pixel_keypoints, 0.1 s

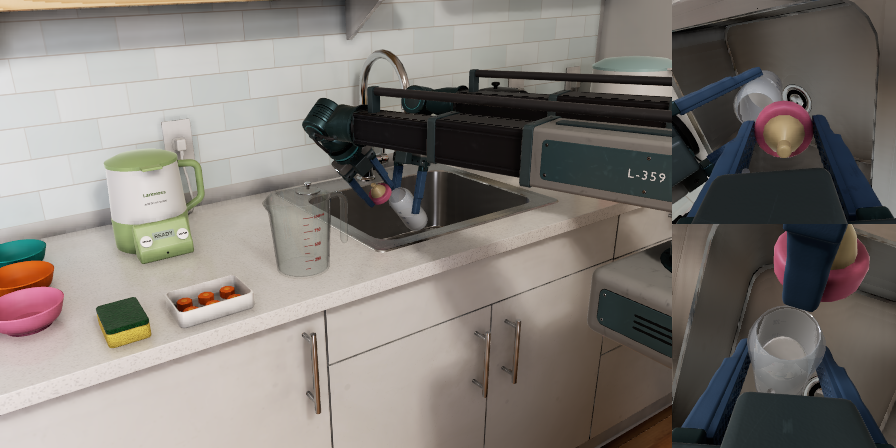R 159 -42 1357, -12 97 20, -68 -23 70, 54. L 94 -71 1301, 50 55 67, -70 71 -6, 50. Camera 1386, -4 -94 -35

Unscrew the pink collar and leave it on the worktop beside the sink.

R575394500579476502557467498 L493410499504478499525454498
